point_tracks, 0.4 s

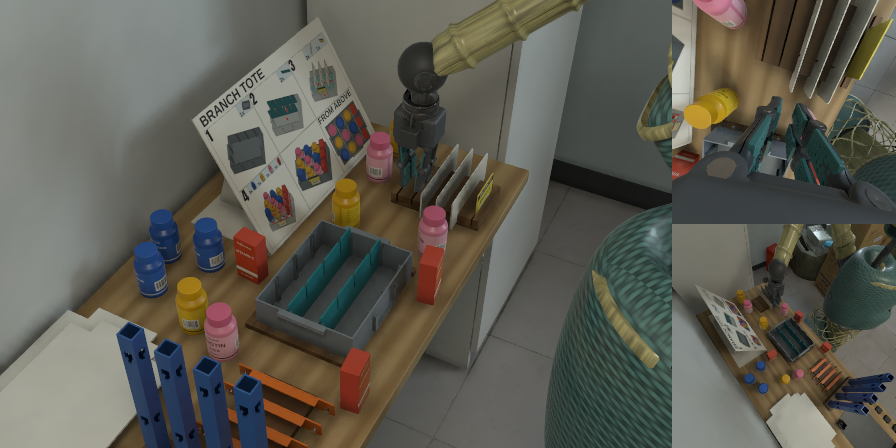R 148 -91 1662, 0 74 67, 88 32 -36, 17. Base. Camera 1187, -1 -74 -67
0: (418.5, 120.8, 1.581)
1: (405.7, 170.7, 1.668)
2: (423.9, 176.7, 1.655)
base: (0.000, 0.000, 0.000)

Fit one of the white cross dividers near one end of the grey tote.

0: (442.9, 90.4, 1.639)
1: (429.4, 140.1, 1.726)
2: (447.1, 145.6, 1.713)
